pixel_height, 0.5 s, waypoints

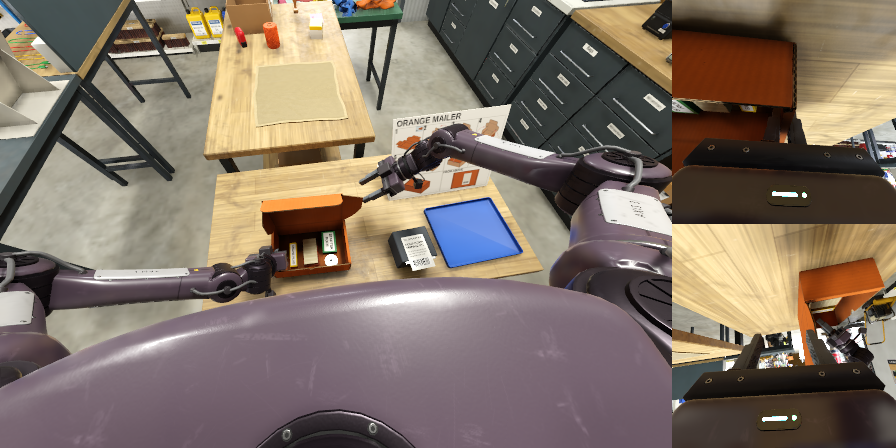R 92 597 425, -76 64 -9, 6 -7 -100, 62. L -208 715 254, -7 81 58, -99 0 -12, 9. Base. Head -9 63. Camera 764, 0 89 45, 100 0 0

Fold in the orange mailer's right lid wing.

R352208167500499500500 L274253042500500500491 B500500500
